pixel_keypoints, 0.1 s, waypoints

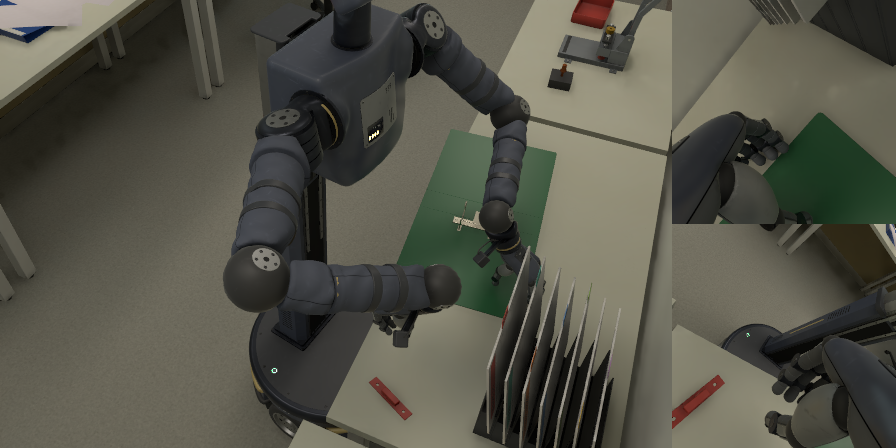R 117 205 1232, 22 64 74, -81 -30 50, 17, tips 15 31 125, 21 63 126, 4 63 125, -12 63 122, -27 65 109. L 416 156 1521, -6 57 82, -84 -47 27, 64, tips 15 -8 125, 21 -86 125, 4 -86 125, -12 -87 122, -28 -89 109. Base. Camera 1990, 0 -68 -73

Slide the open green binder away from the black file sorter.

R550606500567662502552652499t500500500i500500500m500500500r500500500l500499500 L683559505652585505680609507t500500500i501505501m500500500r500500500 B500500500
